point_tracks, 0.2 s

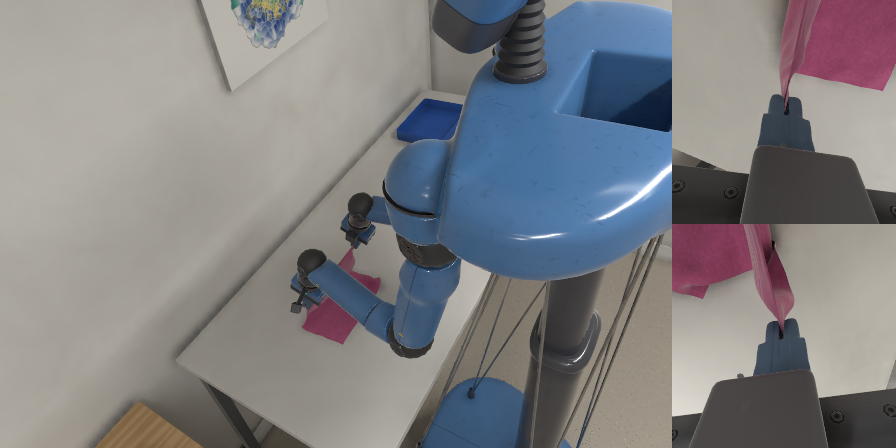R 63 59 1607, -3 48 87, -83 -50 25, 2. L -80 226 1464, -9 57 82, 83 50 -26, 2. Base. Camera 2086, -16 -72 -68
0: (357.6, 223.4, 1.502)
1: (357.9, 243.6, 1.604)
2: (352.1, 240.0, 1.609)
10: (309.2, 282.0, 1.366)
11: (310.3, 303.9, 1.461)
12: (304.1, 299.8, 1.467)
base: (0.000, 0.000, 0.000)

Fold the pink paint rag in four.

0: (351.1, 217.5, 1.489)
1: (352.1, 236.1, 1.594)
2: (346.8, 232.8, 1.599)
10: (303.3, 274.6, 1.355)
11: (303.9, 296.4, 1.451)
12: (298.1, 292.5, 1.456)
